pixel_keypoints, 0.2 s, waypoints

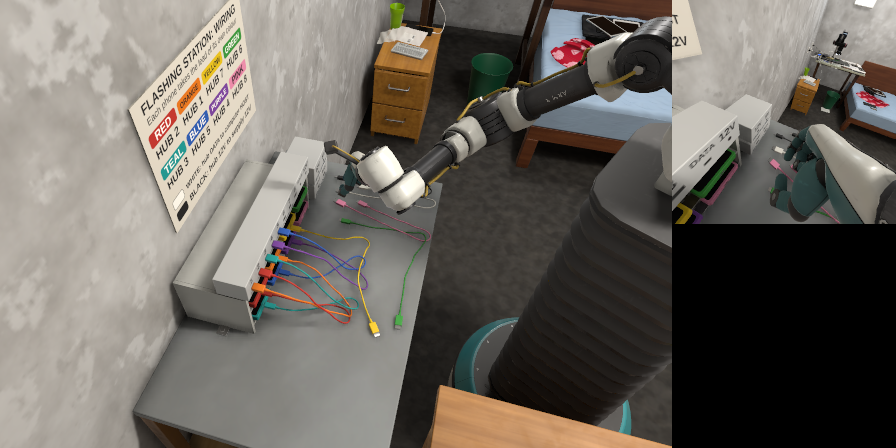R 17 -92 1171, -40 52 75, 22 -74 63, 10, tips 18 29 107, 17 65 108, 6 43 74, -10 40 66, -22 39 59. Base. Camera 1768, 0 -65 -76

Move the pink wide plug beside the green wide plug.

R532394529509445530514430532t500500500i500500500m500500500r500500500l500500500 B500500500
